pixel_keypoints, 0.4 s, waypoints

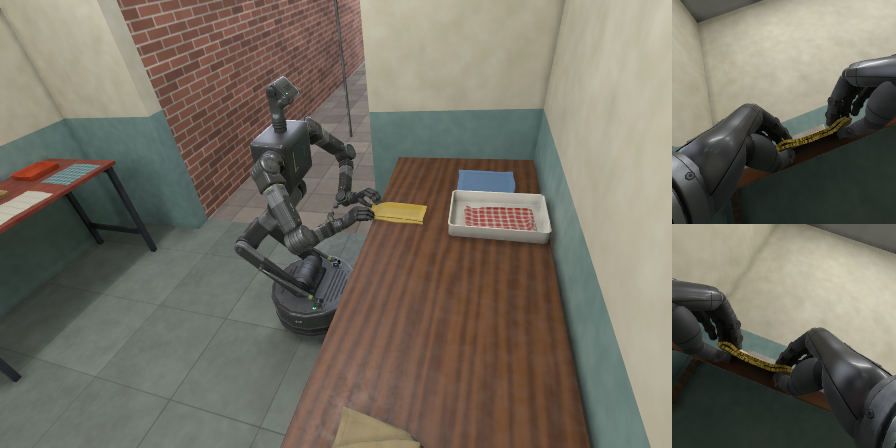R 165 -40 1707, 98 8 20, 20 -73 -66, 9, tips 15 34 125, 21 57 126, 4 59 126, -13 57 122, -28 60 109. L 194 -97 1777, 73 56 -40, -19 72 66, 9, tips 15 -33 124, 21 -57 126, 4 -58 126, -12 -57 122, -28 -60 110. Base. Camera 986, -13 -80 -58

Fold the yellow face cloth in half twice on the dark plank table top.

R509482499533487497535484503t499508500i500492499m500491500r500492500l500493500 L520450500538470497538468503t500493500i500508500m500509500r500507500l500508500 B500500500
